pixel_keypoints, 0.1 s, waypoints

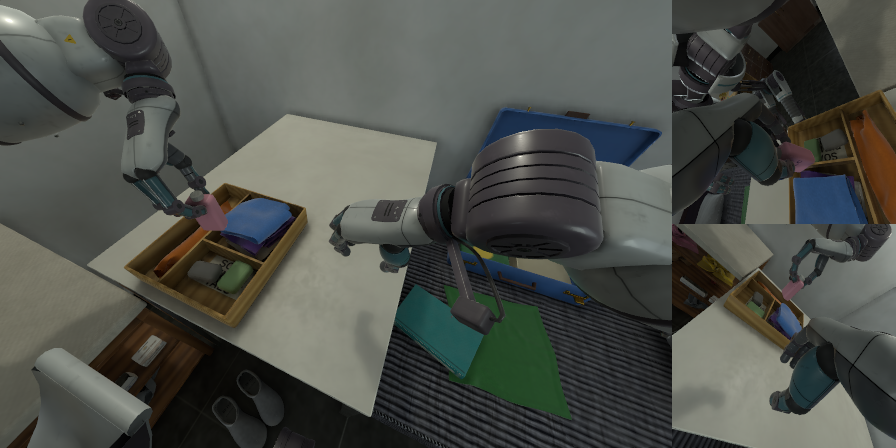R 54 56 402, 4 48 88, -88 -41 26, 55, tips 22 20 153, 29 96 155, 6 96 154. L -270 -44 430, 28 63 72, 2 -75 66, 25, tips 21 -33 153, 30 -78 155, 6 -79 154. Base. Head 22 49. Camera 499, 0 -66 -75

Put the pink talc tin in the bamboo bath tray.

R536495501547557503511531499t500500500i500500500m500499500 L298392470360468461351485482t502485496i500511497m500504498 E504496
